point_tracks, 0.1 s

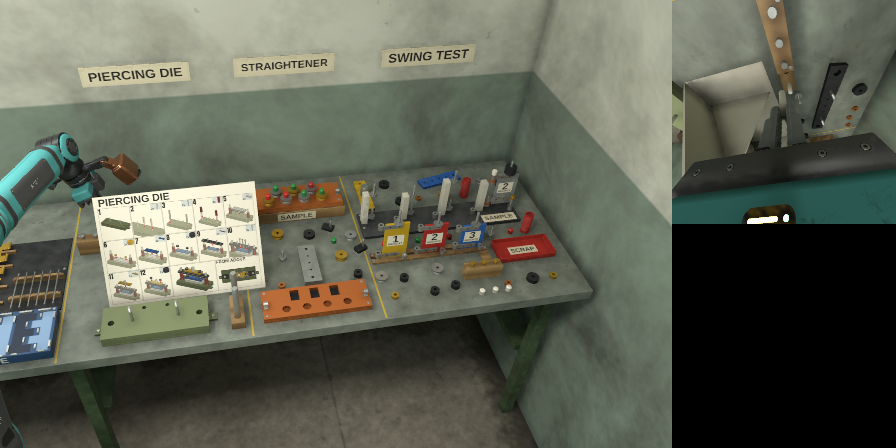R -643 -36 1727, 31 66 68, -20 -66 73, 9. Base. Camera 1300, 3 -74 -67
0: (79.9, 179.5, 1.645)
1: (104.8, 213.4, 1.716)
2: (105.5, 206.8, 1.737)
base: (0.000, 0.000, 0.000)

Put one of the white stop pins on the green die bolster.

0: (62.0, 175.7, 1.579)
1: (88.7, 210.1, 1.654)
2: (89.4, 205.3, 1.669)
